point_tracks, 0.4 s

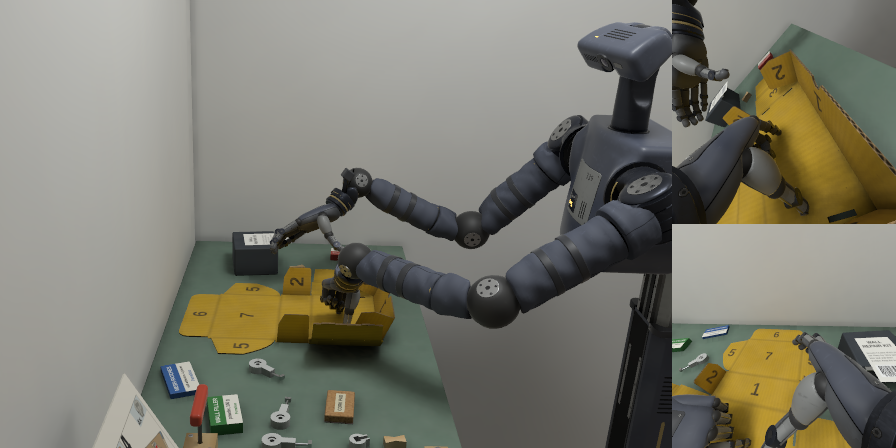R -65 71 1826, -6 93 -37, -100 -4 7, 96, tips 15 -36 106, 21 130 107, 4 130 108, -13 131 105, -30 123 86. L 13 217 1749, -16 92 35, 10 37 -93, 73, tips 15 14 123, 15 -104 124, 6 -44 74, -10 -40 66, -21 -39 60. Base. Camera 1678, 4 -94 -35
0: (311.1, 206.1, 1.871)
1: (332.1, 254.5, 1.822)
2: (282.5, 252.4, 1.830)
3: (0.015, -0.036, 0.106)
4: (0.021, 0.130, 0.107)
5: (0.004, 0.130, 0.108)
6: (-0.013, 0.131, 0.105)
7: (-0.030, 0.123, 0.086)
10: (349.9, 271.9, 1.707)
11: (343.0, 330.7, 1.706)
12: (338.7, 310.7, 1.792)
13: (0.015, 0.014, 0.123)
14: (0.015, -0.104, 0.124)
15: (0.006, -0.044, 0.074)
16: (-0.010, -0.040, 0.066)
17: (-0.021, -0.039, 0.060)
base: (0.000, 0.000, 0.000)

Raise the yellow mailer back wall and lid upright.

0: (309.7, 226.1, 1.891)
1: (330.6, 274.5, 1.843)
2: (281.6, 272.5, 1.852)
3: (0.015, -0.030, 0.113)
4: (0.021, 0.122, 0.114)
5: (0.004, 0.123, 0.115)
6: (-0.013, 0.123, 0.111)
7: (-0.029, 0.119, 0.090)
10: (348.7, 282.6, 1.714)
11: (342.5, 339.8, 1.719)
12: (338.9, 323.0, 1.791)
13: (0.020, -0.008, 0.127)
14: (0.017, -0.091, 0.127)
15: (0.006, -0.043, 0.074)
